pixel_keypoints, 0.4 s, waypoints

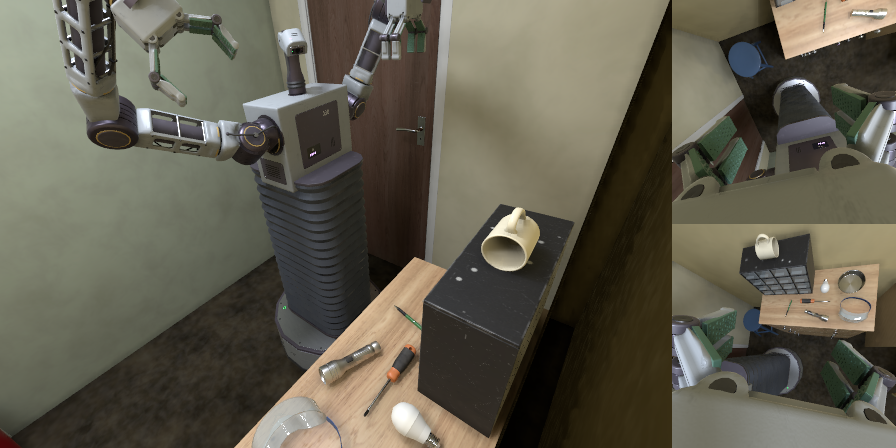R -213 -249 545, 66 64 39, -62 76 -19, 112. L 180 -443 843, 10 83 55, -65 47 -59, 112. Camera 1563, -10 -83 -55

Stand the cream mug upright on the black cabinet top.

R306217493397252478351344493 L568166500553255500579243500
